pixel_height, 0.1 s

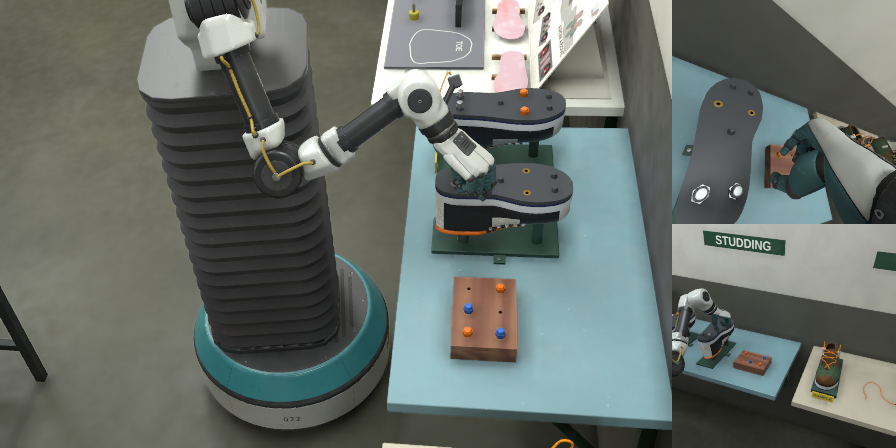R 162 1131 1211, -1 100 0, 83 1 -55, 16, tips 15 25 125, 15 68 125, 6 44 74, -10 40 66, -22 39 60. Base. Camera 1338, -6 70 71, 100 8 0

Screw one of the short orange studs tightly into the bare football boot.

R477203193500481499499t500500500i500500500m500500500r500500500l500500500 B500500500
